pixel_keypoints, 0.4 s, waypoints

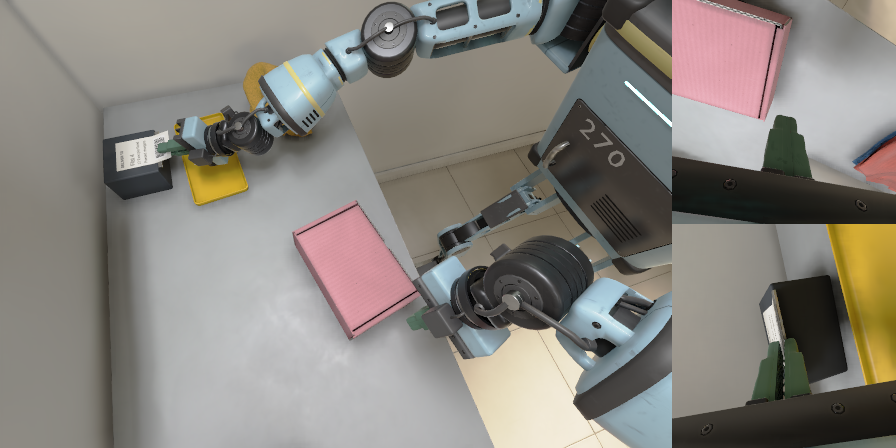R -369 -162 676, -96 8 27, 28 30 91, 4. L 122 146 468, -32 44 84, 52 82 -24, 0. Base. Camera 646, 5 -42 -91

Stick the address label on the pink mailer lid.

R377375500327384504334391496 L634614501 B500500500
